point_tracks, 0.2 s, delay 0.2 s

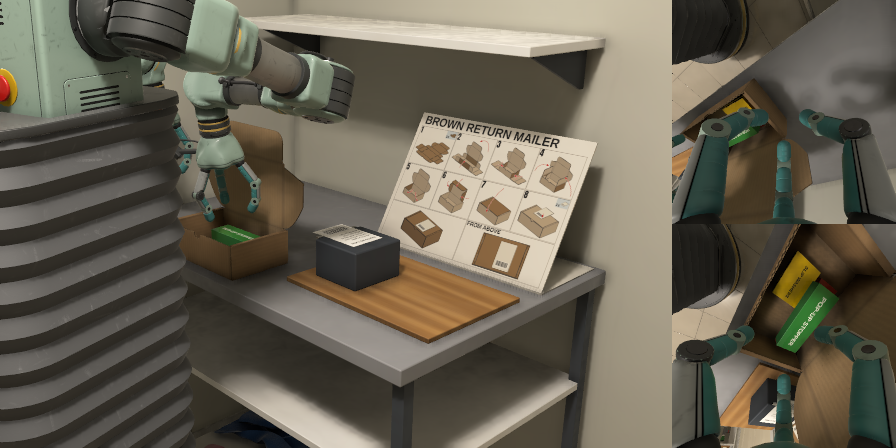R -210 -36 1589, 11 90 41, 68 -37 63, 77, tips 0 -47 147, 40 24 146, -40 23 147. L -358 -116 1722, 14 94 30, -65 -14 74, 42, tips 0 29 147, 25 -15 147, -25 -14 147. Base. Camera 592, 1 -95 -31
0: (217.4, 147.0, 1.539)
1: (208.3, 213.8, 1.558)
2: (246.3, 196.1, 1.619)
3: (0.000, -0.047, 0.147)
4: (0.040, 0.024, 0.146)
5: (-0.040, 0.023, 0.147)
10: (154.4, 112.8, 1.685)
11: (159.1, 167.2, 1.744)
12: (173.7, 169.8, 1.699)
13: (0.000, 0.029, 0.147)
14: (0.025, -0.015, 0.147)
15: (-0.025, -0.014, 0.147)
base: (0.000, 0.000, 0.000)

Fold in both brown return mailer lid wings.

0: (229.5, 138.1, 1.508)
1: (232.4, 204.0, 1.536)
2: (246.8, 187.5, 1.594)
3: (0.000, -0.035, 0.146)
4: (0.031, 0.018, 0.146)
5: (-0.031, 0.017, 0.146)
10: (159.0, 98.0, 1.688)
11: (171.4, 152.2, 1.748)
12: (173.4, 155.9, 1.689)
15: (-0.026, -0.015, 0.147)
